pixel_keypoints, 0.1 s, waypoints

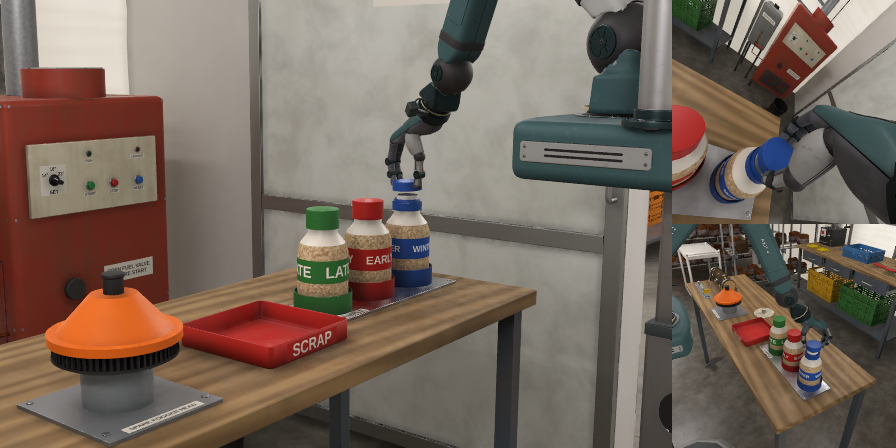R 138 -86 1749, 0 98 17, -53 -15 83, 51, tips 15 13 124, 21 80 125, 4 79 125. Camera 430, 0 -98 -17

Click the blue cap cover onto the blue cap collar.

R570353499578447503560442495t505551480i499466489m501481494
